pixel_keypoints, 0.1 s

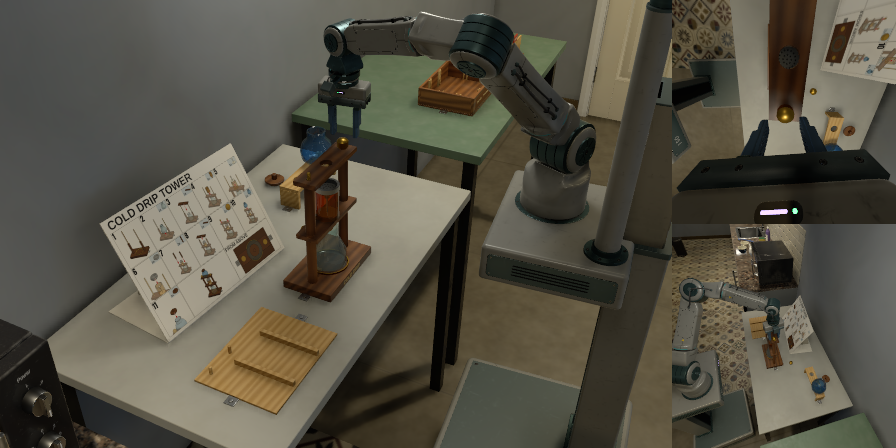R 20 -216 1769, 1 81 59, -94 -18 27, 44. Base. Camera 1167, -1 -83 -56

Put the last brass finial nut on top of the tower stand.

R514273497529343505502338502 B500500500
